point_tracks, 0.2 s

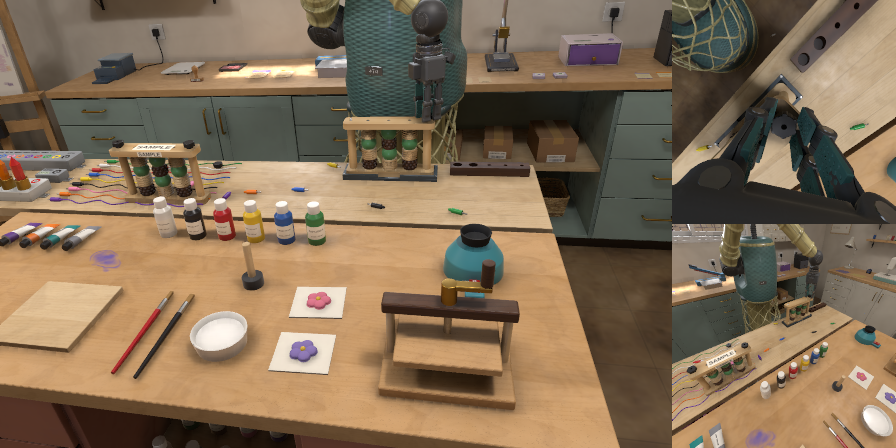R 240 -293 1319, 8 86 51, 30 47 -83, 28. Base. Camera 1467, -7 -86 -51
0: (427.7, 64.1, 1.257)
1: (422.9, 108.3, 1.338)
2: (431.2, 113.4, 1.299)
base: (0.000, 0.000, 0.000)

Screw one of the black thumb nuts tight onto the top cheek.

0: (428.1, 64.1, 1.257)
1: (426.4, 109.7, 1.327)
2: (427.5, 112.1, 1.310)
